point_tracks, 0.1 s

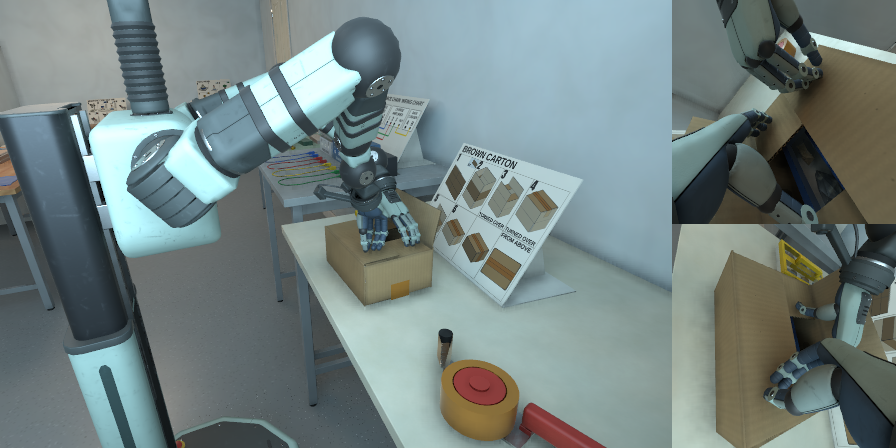R 71 49 887, -4 97 23, 48 -18 86, 6, tips 13 30 105, 17 48 105, 3 50 105, -10 48 102. L 136 36 977, 6 94 34, -44 -28 85, 81, tips 12 31 89, 18 -110 89, 3 -110 91, -11 -111 88. Base. Camera 1282, -5 -92 -38
0: (369.9, 191.3, 0.860)
1: (364.4, 246.3, 0.876)
2: (369.3, 243.5, 0.899)
3: (0.013, 0.030, 0.105)
4: (0.017, 0.048, 0.105)
5: (0.003, 0.050, 0.105)
6: (-0.010, 0.048, 0.102)
10: (390.2, 190.1, 0.936)
11: (379.8, 231.6, 1.020)
12: (402.7, 244.3, 0.934)
13: (0.012, 0.031, 0.089)
14: (0.018, -0.110, 0.089)
15: (0.003, -0.110, 0.091)
16: (-0.011, -0.111, 0.088)
base: (0.000, 0.000, 0.000)

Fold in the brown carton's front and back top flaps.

0: (369.6, 193.3, 0.860)
1: (363.7, 248.3, 0.875)
2: (368.7, 245.5, 0.898)
4: (0.018, 0.049, 0.105)
5: (0.003, 0.050, 0.107)
6: (-0.010, 0.049, 0.102)
10: (390.1, 188.9, 0.938)
11: (379.4, 230.3, 1.021)
12: (402.2, 243.1, 0.935)
13: (0.011, 0.030, 0.089)
14: (0.018, -0.110, 0.090)
15: (0.003, -0.103, 0.095)
